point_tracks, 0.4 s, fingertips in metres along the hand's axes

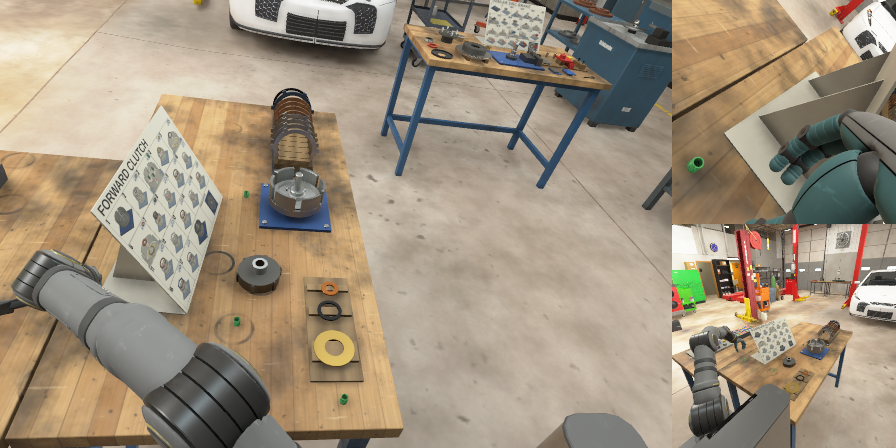R -423 143 749, -16 75 64, -16 -66 74, 38, tips 13 13 105, 20 64 105, 5 63 105. Base. Camera 1660, 17 -76 -63
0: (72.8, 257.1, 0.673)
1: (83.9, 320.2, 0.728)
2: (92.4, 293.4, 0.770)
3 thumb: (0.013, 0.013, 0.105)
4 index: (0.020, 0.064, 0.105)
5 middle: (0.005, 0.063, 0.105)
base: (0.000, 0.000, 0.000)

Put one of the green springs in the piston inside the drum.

0: (68.3, 269.9, 0.732)
1: (83.5, 324.2, 0.793)
2: (81.5, 305.3, 0.822)
3 thumb: (0.013, 0.019, 0.105)
4 index: (0.020, 0.057, 0.105)
5 middle: (0.005, 0.059, 0.106)
